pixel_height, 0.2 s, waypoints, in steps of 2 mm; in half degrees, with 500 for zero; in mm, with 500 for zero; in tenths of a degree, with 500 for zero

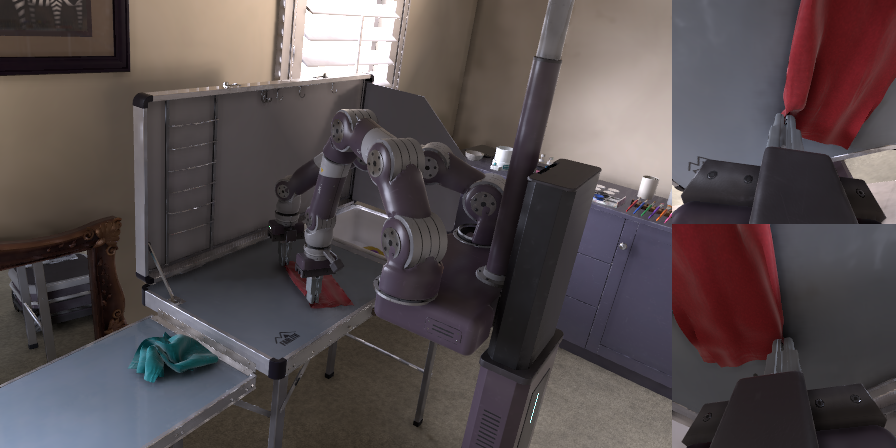R -70 768 1577, 1 100 0, -91 1 -41, 2. L 23 767 1372, 1 100 0, 90 -1 43, 2. Base. Camera 1580, 4 37 93, 99 -11 0

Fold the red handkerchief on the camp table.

R279261403500500501501 L308298404500500501502 B500500500
